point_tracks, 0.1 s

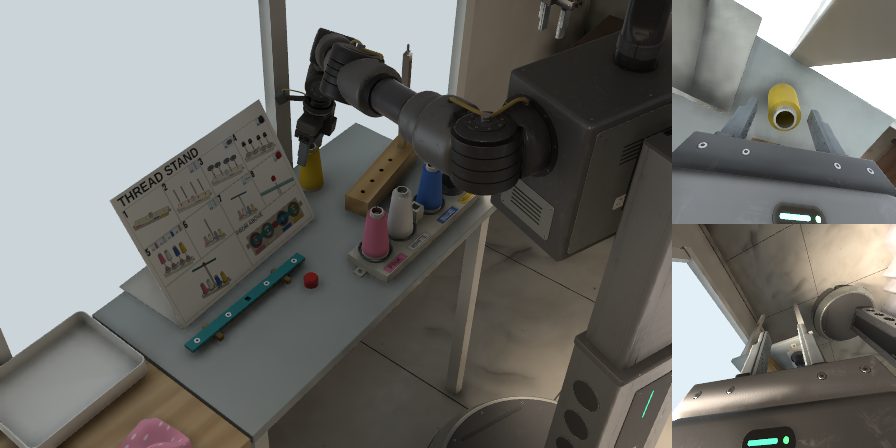R 491 -445 1932, 0 73 68, 65 51 -56, 38. L -60 -169 1966, -16 68 72, 42 -62 67, 70. Camera 1309, 0 -74 -68
0: (560.3, -21.6, 1.850)
1: (540.8, 22.6, 1.948)
2: (561.1, 32.5, 1.915)
10: (316.2, 109.9, 1.880)
11: (317.3, 139.2, 1.996)
12: (300.2, 161.0, 1.936)

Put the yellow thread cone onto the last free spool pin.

10: (316.4, 116.3, 1.891)
11: (317.4, 145.0, 2.008)
12: (300.5, 166.8, 1.948)
